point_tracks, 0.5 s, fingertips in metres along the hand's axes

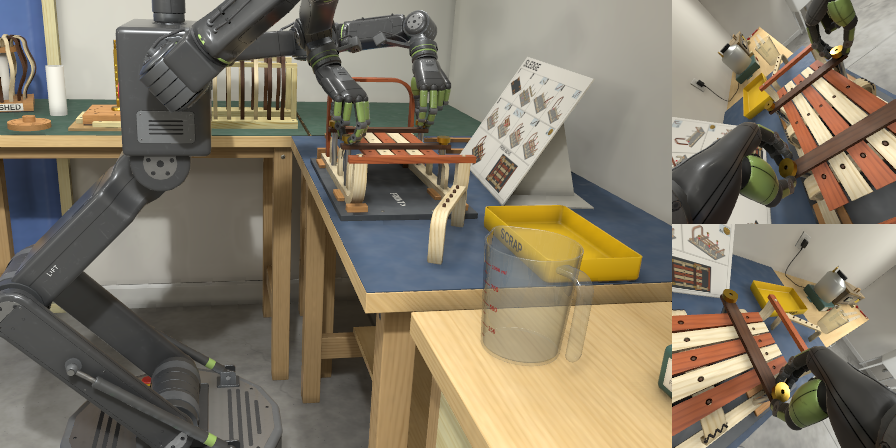R 25 -178 1413, -4 95 32, 66 27 -70, 20, tips 16 30 124, 23 65 125, 6 65 125, -10 40 61, -21 39 55. L 196 -237 1600, -3 94 33, -20 -33 92, 20, tips 14 -30 123, 24 -65 125, 6 -64 125, -10 -40 61, -21 -40 56. Base. Camera 1264, 4 -94 -33
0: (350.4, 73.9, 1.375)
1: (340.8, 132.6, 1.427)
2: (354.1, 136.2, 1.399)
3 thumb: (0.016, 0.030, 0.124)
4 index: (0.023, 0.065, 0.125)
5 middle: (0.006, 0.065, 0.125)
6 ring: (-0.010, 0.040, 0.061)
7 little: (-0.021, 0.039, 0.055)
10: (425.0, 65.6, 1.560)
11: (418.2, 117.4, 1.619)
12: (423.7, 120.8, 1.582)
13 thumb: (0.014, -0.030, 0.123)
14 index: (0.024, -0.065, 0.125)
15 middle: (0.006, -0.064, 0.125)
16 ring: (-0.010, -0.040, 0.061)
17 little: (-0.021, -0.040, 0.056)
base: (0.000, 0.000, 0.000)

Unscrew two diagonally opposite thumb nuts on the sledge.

0: (349.8, 73.8, 1.374)
1: (340.9, 134.0, 1.412)
2: (353.5, 134.4, 1.413)
3 thumb: (0.015, 0.042, 0.121)
4 index: (0.022, 0.059, 0.124)
5 middle: (0.006, 0.059, 0.123)
6 ring: (-0.009, 0.041, 0.057)
7 little: (-0.021, 0.040, 0.052)
10: (424.1, 65.5, 1.560)
11: (415.1, 118.4, 1.605)
12: (425.0, 119.7, 1.594)
13 thumb: (0.016, -0.041, 0.120)
14 index: (0.023, -0.058, 0.123)
15 middle: (0.006, -0.059, 0.122)
16 ring: (-0.010, -0.040, 0.058)
17 little: (-0.021, -0.041, 0.052)
